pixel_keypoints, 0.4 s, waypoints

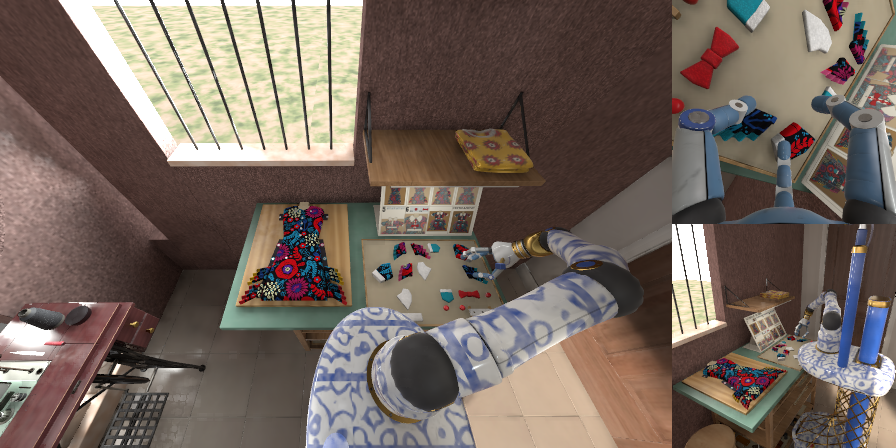R 515 146 845, -51 40 76, -13 -91 39, 71, tips 0 -44 146, 38 22 146, -37 22 147. Base. Head 0 52. Camera 829, 0 -62 -78

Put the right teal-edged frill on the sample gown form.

R671547517641580512632541518t500500500i500500500m500500500 B500500500 E501500
